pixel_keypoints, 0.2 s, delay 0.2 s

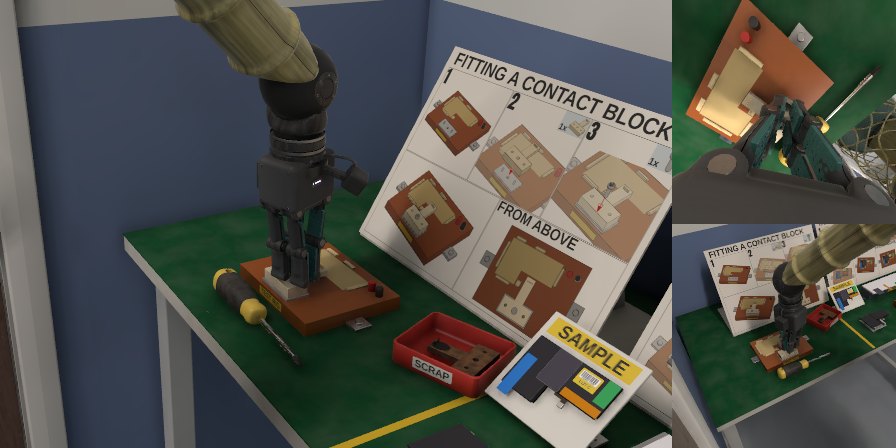R -49 51 1019, -3 90 43, -58 33 -74, 9. Base. Camera 529, 4 -91 -42

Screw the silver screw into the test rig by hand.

R456426498470556498441570496 B500500500
